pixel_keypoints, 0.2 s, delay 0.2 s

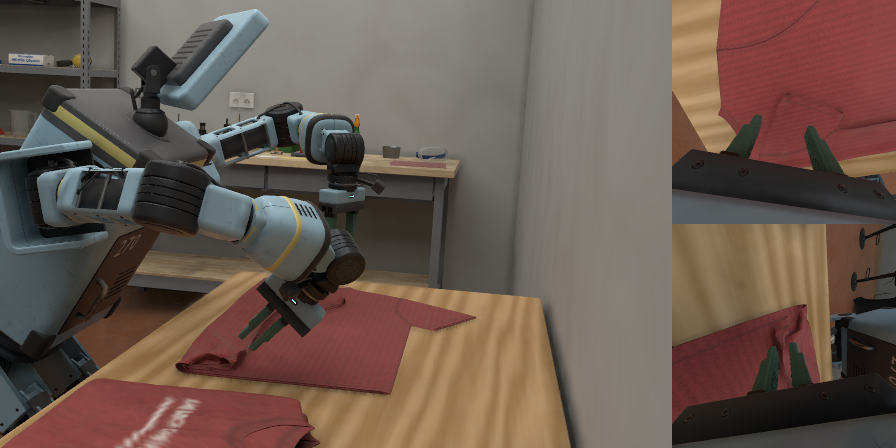R -143 192 1457, -71 67 22, -69 -73 -3, 16. L 10 42 1904, -4 99 16, -59 11 -80, 60. Base. Camera 492, 5 -99 -16

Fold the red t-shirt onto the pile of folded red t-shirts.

R450562503419654504402638500 L506446500 B500500500
